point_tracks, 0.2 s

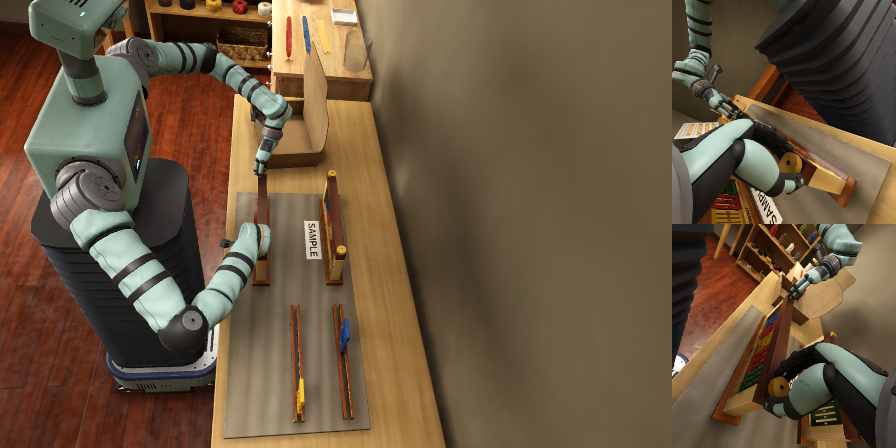R -213 70 1285, -14 62 77, 22 -74 63, 27, tips 12 19 105, 20 59 105, 5 59 105. L -239 -175 1471, -15 60 78, 22 -75 62, 27, tips 13 -19 104, 20 -58 105, 5 -59 105. Base. Camera 2058, 14 -61 -78
0: (260.7, 221.5, 1.192)
1: (257.3, 254.2, 1.270)
2: (262.7, 241.3, 1.300)
3: (0.012, 0.019, 0.105)
4: (0.020, 0.059, 0.105)
5: (0.005, 0.059, 0.105)
10: (262.1, 141.6, 1.377)
11: (263.6, 164.3, 1.485)
12: (259.0, 174.1, 1.456)
13: (0.013, -0.019, 0.104)
14: (0.020, -0.058, 0.105)
15: (0.005, -0.059, 0.105)
base: (0.000, 0.000, 0.000)

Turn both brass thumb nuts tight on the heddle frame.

0: (261.4, 221.7, 1.191)
1: (261.4, 254.6, 1.271)
2: (259.7, 240.9, 1.298)
10: (261.7, 141.2, 1.377)
11: (260.5, 163.7, 1.484)
12: (262.1, 174.1, 1.457)
14: (0.020, -0.059, 0.105)
15: (0.005, -0.058, 0.105)
